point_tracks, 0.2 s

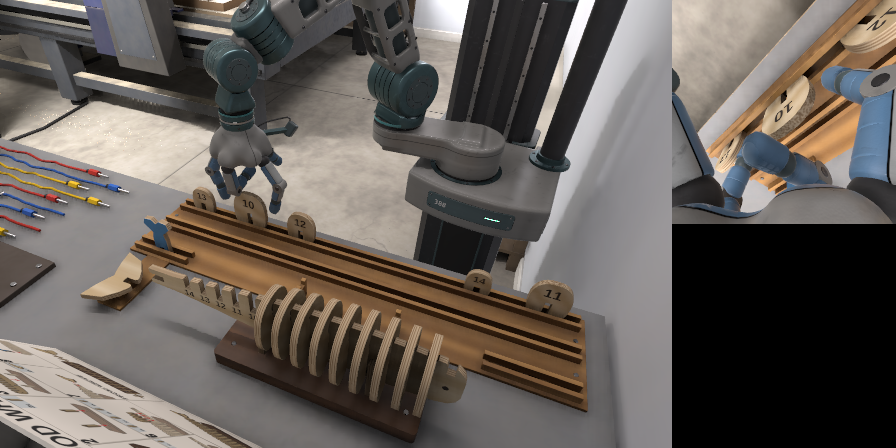R -176 -51 861, -3 78 63, -39 57 -72, 84, tips 0 -126 136, 60 0 158, 0 -23 98, -50 0 158. Base. Camera 578, 3 -78 -63
0: (239.3, 142.9, 0.785)
1: (259.4, 183.7, 0.898)
2: (231.3, 211.5, 0.823)
3: (0.000, -0.126, 0.136)
4: (0.060, 0.000, 0.158)
5: (0.000, -0.023, 0.098)
6: (-0.050, 0.000, 0.158)
base: (0.000, 0.000, 0.000)

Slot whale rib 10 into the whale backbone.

0: (240.2, 149.0, 0.793)
1: (259.9, 188.7, 0.906)
2: (232.2, 216.6, 0.831)
4: (0.061, 0.000, 0.157)
5: (0.000, -0.024, 0.099)
6: (-0.050, 0.000, 0.159)
